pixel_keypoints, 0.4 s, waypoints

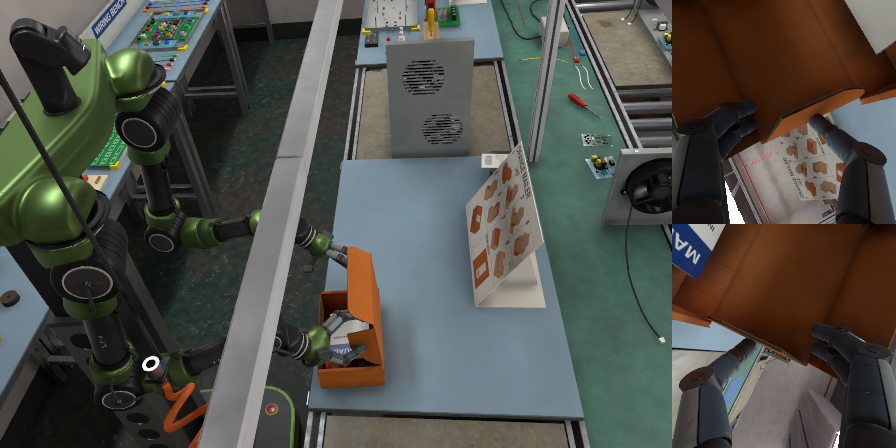R 55 258 1379, 87 -19 45, -8 -97 -25, 60, tips 0 -40 146, 12 38 147, -12 38 146. L 60 113 1528, 86 46 -23, 10 29 95, 58, tips 0 37 146, 12 -38 147, -12 -38 147. Base. Camera 1342, -11 -72 -69

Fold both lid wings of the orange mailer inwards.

R475696481522703484520644479t500488500i500511500m500510500 L483517511522555519520542502t500515500i500490500m500484500 B500500500
